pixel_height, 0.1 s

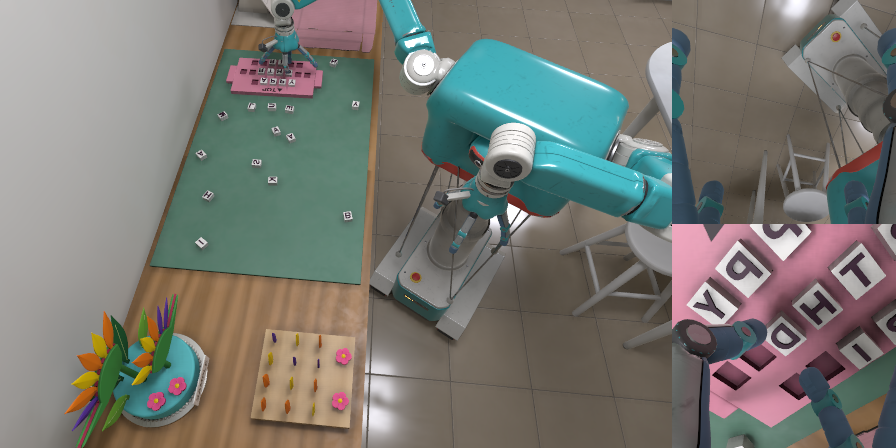R -142 926 1157, 0 100 -1, 7 1 100, 33, tips 0 -23 123, 90 0 114, 0 23 123, -90 0 113. L 282 712 428, 0 100 0, -82 0 58, 126, tips 0 73 123, 73 0 123, 0 -73 123, -73 0 123. Base. Camera 983, 2 86 51, 100 -2 0

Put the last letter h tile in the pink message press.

R287060076500500500501t500500500i504500496m500500500r496500496 L469221271500500500500 B500500500
